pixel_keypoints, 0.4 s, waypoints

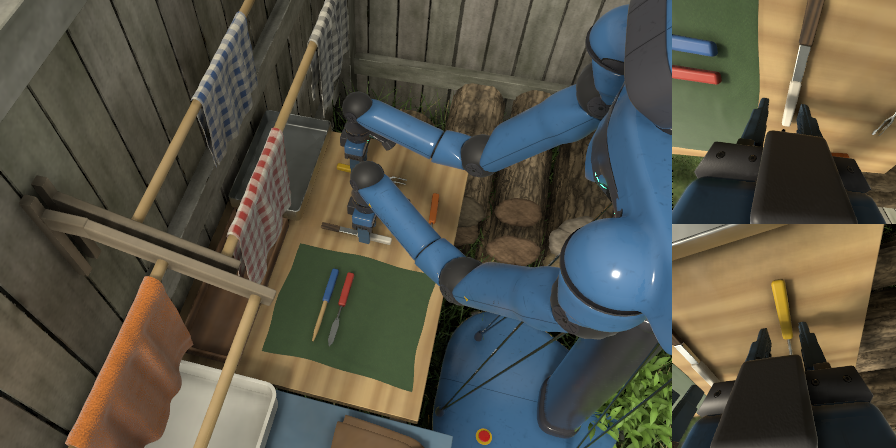R 63 -164 1726, 5 53 85, 30 -81 50, 42. L 79 16 1596, 4 53 84, 31 -81 50, 42. Base. Camera 1423, -5 -53 -85

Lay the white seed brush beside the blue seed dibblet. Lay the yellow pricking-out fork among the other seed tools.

R521374514519430512526401514 L530468511534492510527522511 B500500500
